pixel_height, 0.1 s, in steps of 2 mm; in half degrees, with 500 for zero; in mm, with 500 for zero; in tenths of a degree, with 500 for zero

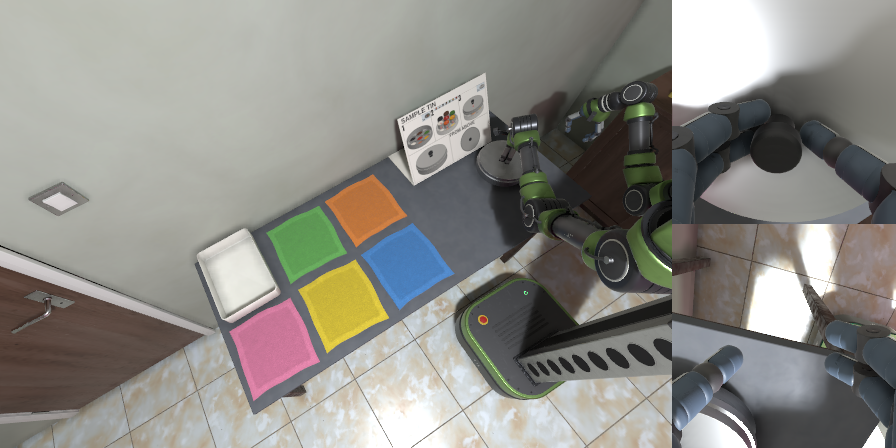R 842 1068 900, 0 100 0, 77 0 -64, 53, tips 0 -36 145, 12 35 147, -12 34 147. L 583 1129 857, -1 100 -5, 46 4 89, 22, tips 0 19 143, 12 -17 146, -12 -24 147. Base. Camera 1980, -9 89 46, 99 10 0

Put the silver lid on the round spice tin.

R577132456500500500501t500500500i500499500m500500500 L505155425500500500534t500521502i500483500m500489500 B500500500
